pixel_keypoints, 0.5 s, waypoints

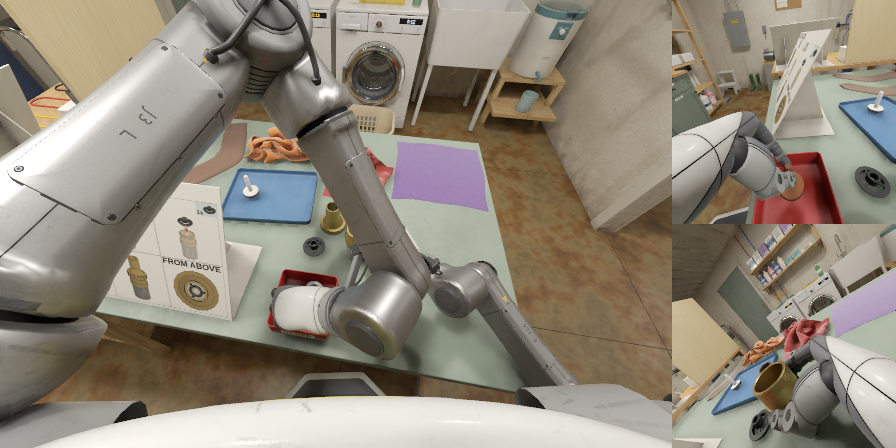R 57 33 616, -92 1 38, 23 -78 58, 56, tips 13 18 133, 26 90 138, 7 92 135, -11 46 61. L -68 134 507, -5 16 99, 99 -9 6, 1, tips 16 -37 134, 17 -60 135, 7 -48 68, -11 -46 60. Camera 591, 0 -59 -80

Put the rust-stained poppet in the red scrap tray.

R576521499521536506526504492t495543485i500492500m499468490r500499500 L459624556470610543462610544t501489497i502510496m500500500r500501501
